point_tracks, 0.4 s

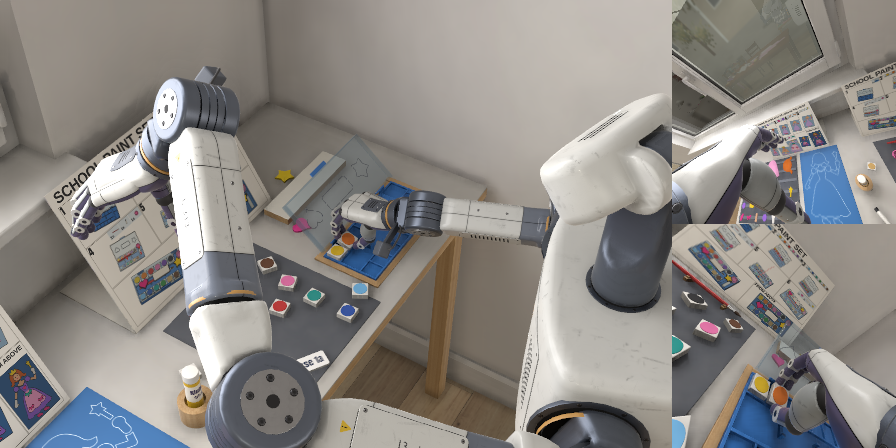R 25 27 1830, -23 51 83, -78 -61 16, 25, tips 15 26 124, 23 66 126, 6 66 125, -10 43 56, -22 42 51. L -244 0 1147, 1 72 69, 98 14 -16, 96, tips 15 12 123, 21 -106 124, 4 -106 125, -13 -107 122, -28 -104 102. Base. Camera 1310, -1 -72 -69
0: (363.4, 204.4, 1.730)
1: (356.4, 243.6, 1.826)
2: (338.7, 229.6, 1.833)
3: (0.015, 0.026, 0.124)
4: (0.023, 0.066, 0.126)
5: (0.006, 0.066, 0.125)
6: (-0.010, 0.043, 0.056)
7: (-0.022, 0.042, 0.051)
10: (119.6, 147.3, 1.064)
11: (181.2, 230.0, 1.138)
12: (92.0, 216.9, 1.157)
13: (0.015, 0.012, 0.123)
14: (0.021, -0.106, 0.124)
15: (0.004, -0.106, 0.125)
16: (-0.013, -0.107, 0.122)
17: (-0.028, -0.104, 0.102)
base: (0.000, 0.000, 0.000)

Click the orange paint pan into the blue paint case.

0: (363.7, 204.8, 1.730)
1: (357.8, 244.9, 1.826)
2: (338.0, 229.4, 1.833)
3: (0.015, 0.023, 0.124)
4: (0.024, 0.069, 0.126)
5: (0.007, 0.070, 0.125)
7: (-0.021, 0.041, 0.051)
10: (119.8, 147.1, 1.064)
11: (181.4, 229.8, 1.138)
12: (92.2, 216.8, 1.156)
